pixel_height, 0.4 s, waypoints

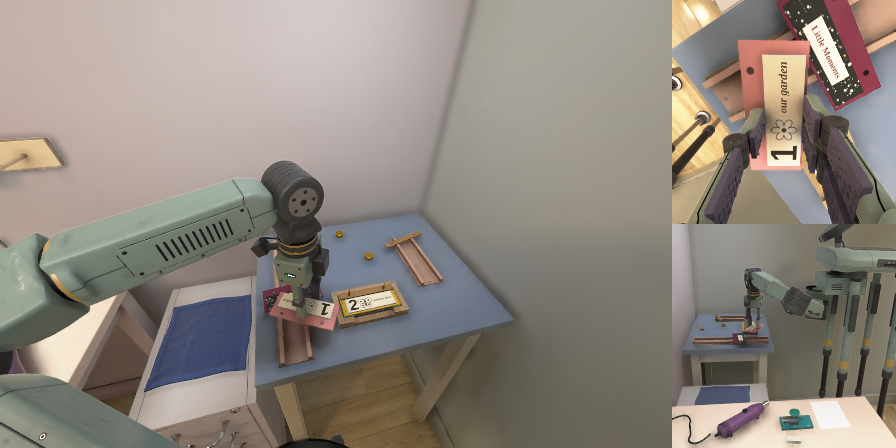R -60 414 299, 0 100 0, 25 0 97, 33. Base. Camera 499, 0 60 80, 100 0 0

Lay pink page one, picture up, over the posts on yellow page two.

R328293086500599500490 B501500500
